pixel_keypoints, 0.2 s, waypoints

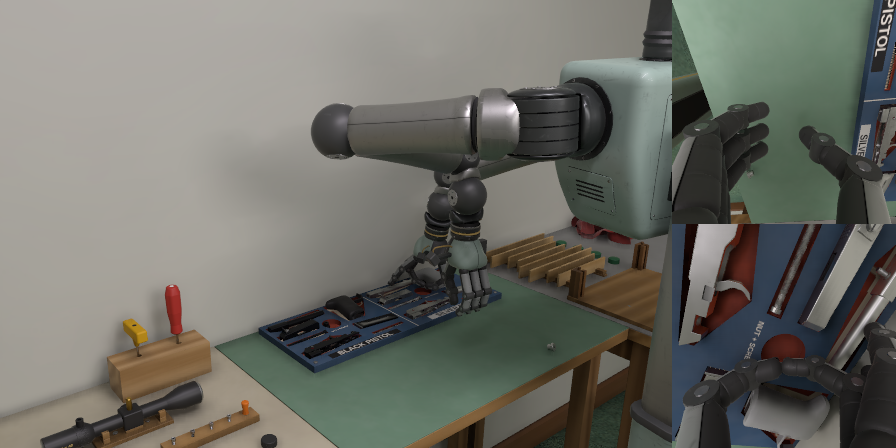R 229 166 1748, -15 91 38, -91 -28 31, 0, tips 0 -11 129, 23 82 143, 0 5 130, -23 86 142. L 263 164 1408, 1 95 32, -46 -28 84, 29, tips 0 24 145, 23 -23 146, 0 -23 147, -23 -23 147. Base. Camera 739, 0 -95 -32

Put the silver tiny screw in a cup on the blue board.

R594531500t500503498i500500500m500496498r500500500 L626535500615607502632622498t500500500i500500500m500500500r500500500 B500500500
